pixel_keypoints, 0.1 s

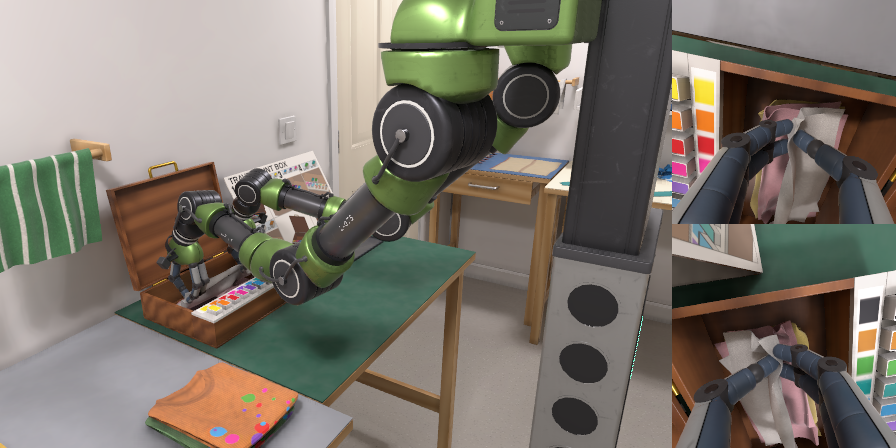R -239 112 1384, 7 95 31, 79 13 -60, 0, tips 0 -14 142, 12 -3 143, -12 -1 144. L -339 170 1235, 8 95 31, -88 -7 47, 0, tips 0 18 143, 12 1 145, -12 1 143. Base. Camera 640, -2 -94 -34

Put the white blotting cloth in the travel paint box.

R406506503411569499416570498t500521489i500485490m500484490 L350544503359614498365615498t500476489i500518489m500516491 B500500500
